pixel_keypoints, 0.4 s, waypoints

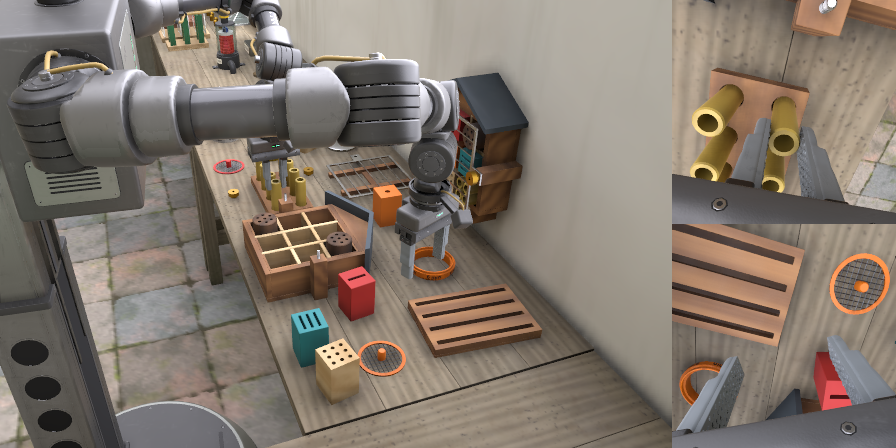R 153 65 1081, 0 84 54, -73 37 -57, 74. L -141 -96 1442, 0 84 54, -94 18 -28, 24. Base. Camera 1585, 0 -84 -54

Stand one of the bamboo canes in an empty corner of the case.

R591466500 L439308454438386459446383454 B500500500
